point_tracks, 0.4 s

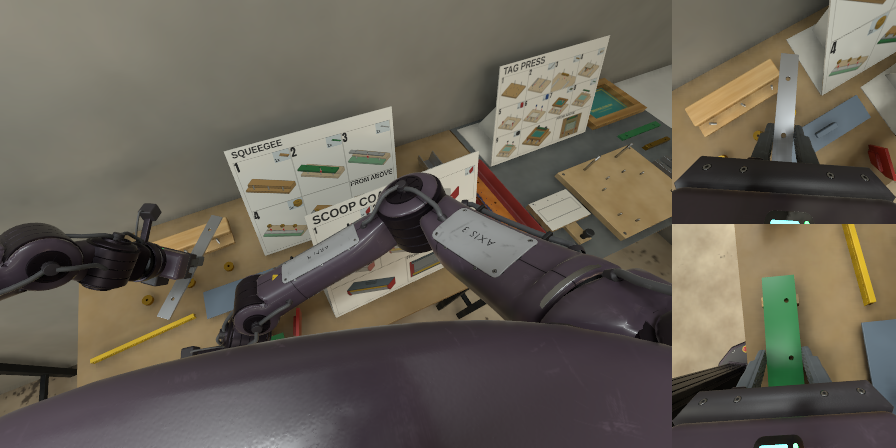R -235 311 644, -40 57 71, -34 -82 46, 50. L -321 78 636, 10 10 99, 97 21 -12, 27. Base. Head -8 60. Camera 1584, 0 -50 -87
0: (238.4, 347.8, 0.558)
1: (232.6, 378.6, 0.628)
2: (227.2, 346.2, 0.660)
10: (149.8, 259.8, 0.517)
11: (199.7, 260.7, 0.633)
12: (180.2, 256.0, 0.639)
base: (0.000, 0.000, 0.000)
head: (-0.142, 1.048)

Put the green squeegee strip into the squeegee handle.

0: (234.8, 344.4, 0.532)
1: (228.4, 373.2, 0.605)
2: (224.3, 346.3, 0.631)
10: (149.8, 259.8, 0.517)
11: (197.2, 260.1, 0.633)
12: (182.5, 256.6, 0.638)
head: (-0.144, 1.047)
